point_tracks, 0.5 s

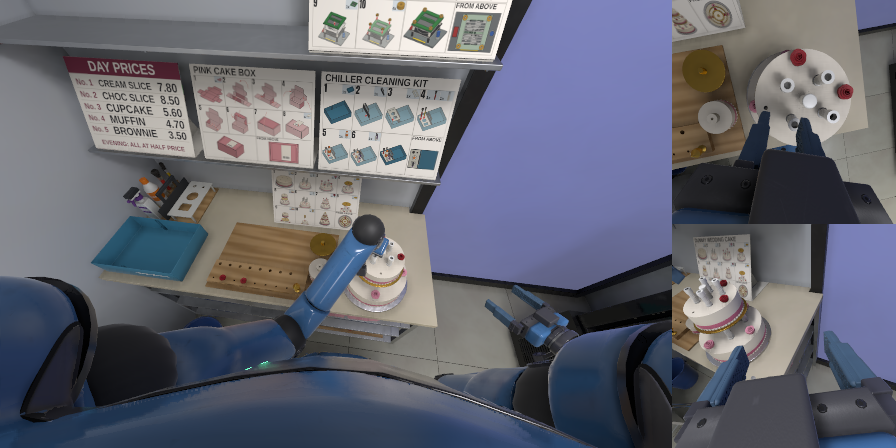R 483 213 644, -36 -45 82, 92 -33 23, 94. L 115 81 735, 17 30 94, 87 40 -29, 35. Base. Camera 940, 0 -58 -82
0: (551.1, 332.8, 0.546)
1: (488.0, 305.3, 0.631)
2: (517.7, 289.4, 0.657)
10: (368.9, 239.3, 0.622)
11: (377.8, 251.2, 0.727)
12: (362.5, 244.1, 0.743)
base: (0.000, 0.000, 0.000)

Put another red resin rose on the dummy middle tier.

0: (551.2, 332.9, 0.546)
1: (488.1, 305.4, 0.631)
2: (517.8, 289.5, 0.657)
10: (326.5, 248.6, 0.655)
11: (339.9, 257.6, 0.762)
12: (325.2, 252.0, 0.775)
